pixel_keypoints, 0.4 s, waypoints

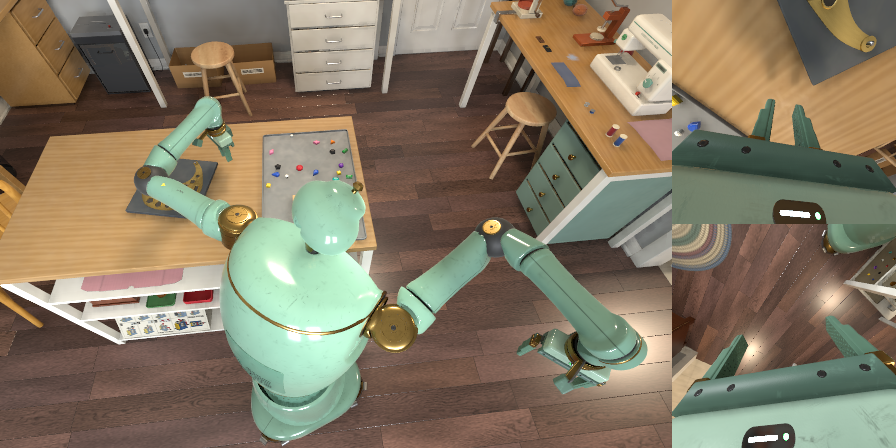R 471 314 772, -1 55 84, -83 -47 30, 110. L -407 -254 1294, 1 54 84, -67 -62 41, 26. Base. Camera 1009, 0 -54 -84

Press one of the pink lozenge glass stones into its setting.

R742691500 L424346536427378534433388532 B500500500
